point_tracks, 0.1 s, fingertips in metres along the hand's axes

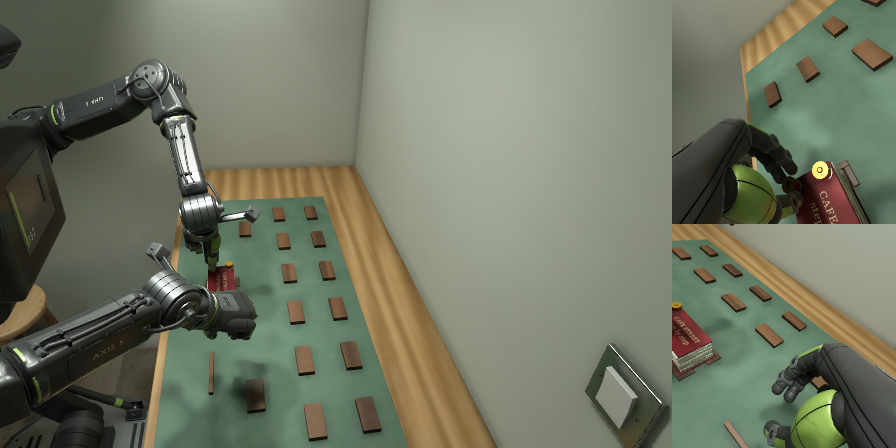R -202 188 875, -26 63 73, 81 -28 53, 26, tips 15 26 124, 24 67 125, 6 68 125, -10 40 66, -21 39 59. L -284 87 1114, -6 84 53, 27 53 -81, 14, tips 15 -32 125, 24 -62 125, 6 -61 125, -10 -40 66, -21 -39 59. Base. Camera 1587, 6 -84 -53
0: (229.6, 292.1, 0.788)
1: (210.8, 332.6, 0.863)
2: (234.6, 322.6, 0.887)
3 thumb: (0.015, 0.026, 0.124)
4 index: (0.024, 0.067, 0.125)
5 middle: (0.006, 0.068, 0.125)
6 ring: (-0.010, 0.040, 0.066)
7 little: (-0.021, 0.039, 0.059)
10: (206.7, 216.1, 1.050)
11: (211.6, 265.3, 1.100)
12: (210.6, 256.4, 1.128)
13 thumb: (0.015, -0.032, 0.125)
14 index: (0.024, -0.062, 0.125)
15 middle: (0.006, -0.061, 0.125)
16 ring: (-0.010, -0.040, 0.066)
17 little: (-0.021, -0.039, 0.059)
base: (0.000, 0.000, 0.000)

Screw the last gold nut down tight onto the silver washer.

0: (229.7, 292.0, 0.788)
1: (210.8, 332.6, 0.863)
2: (234.8, 322.5, 0.888)
3 thumb: (0.015, 0.027, 0.125)
7 little: (-0.021, 0.040, 0.059)
10: (206.7, 216.1, 1.050)
11: (211.6, 264.6, 1.102)
12: (210.7, 256.9, 1.126)
13 thumb: (0.015, -0.033, 0.124)
14 index: (0.024, -0.058, 0.125)
15 middle: (0.006, -0.056, 0.125)
